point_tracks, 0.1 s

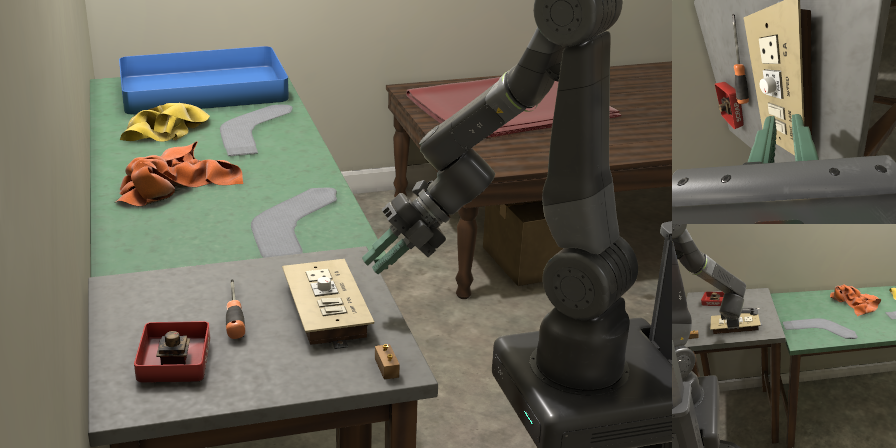R 68 67 1773, -72 68 16, 66 59 47, 17. Base. Camera 960, -1 -89 -45
0: (423.2, 214.7, 1.754)
1: (366.8, 255.0, 1.764)
2: (380.4, 267.0, 1.781)
base: (0.000, 0.000, 0.000)

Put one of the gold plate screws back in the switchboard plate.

0: (419.7, 219.2, 1.716)
1: (367.6, 266.3, 1.734)
2: (384.6, 276.9, 1.751)
